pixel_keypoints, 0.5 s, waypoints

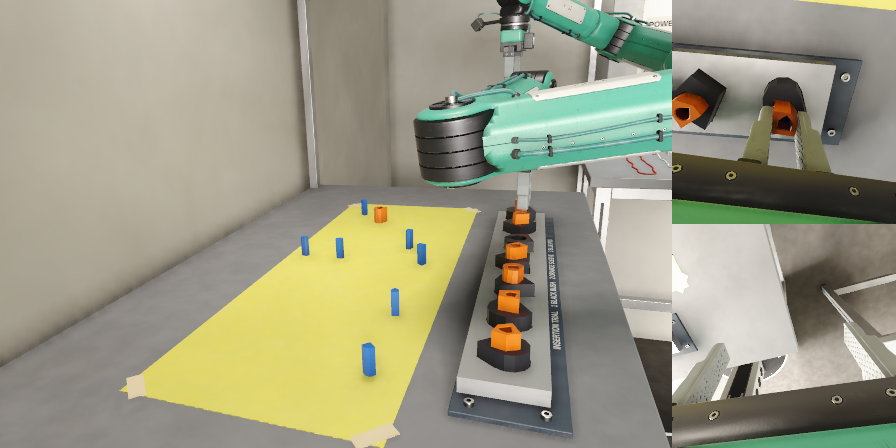R 432 -346 1253, 6 96 29, 43 -29 86, 110. L 365 -45 993, 5 96 29, 44 -28 85, 21. Base. Camera 326, -5 -95 -29

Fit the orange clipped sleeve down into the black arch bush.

R676211499670291500677287500 L689376500686463505684473496 B500500500
